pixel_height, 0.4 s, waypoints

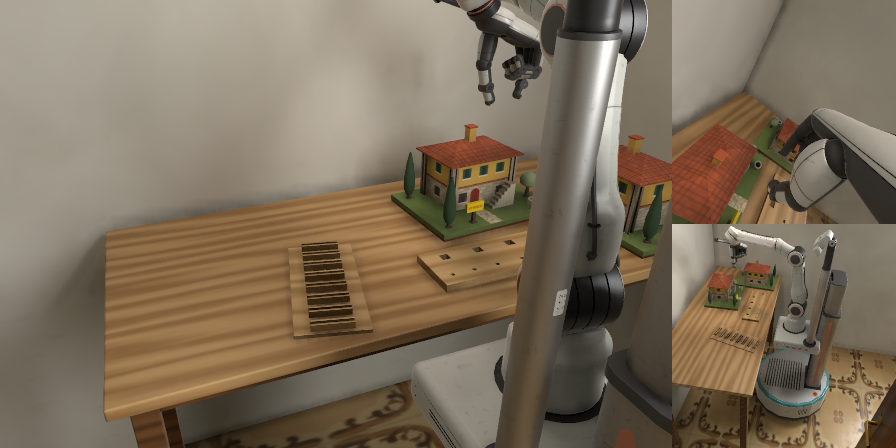R 357 311 1201, 4 100 2, 92 -5 39, 30, tips 21 31 176, 22 102 178, 9 61 105, -14 57 94, -30 55 85. Base. Camera 621, -1 46 89, 100 3 0

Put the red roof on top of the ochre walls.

done
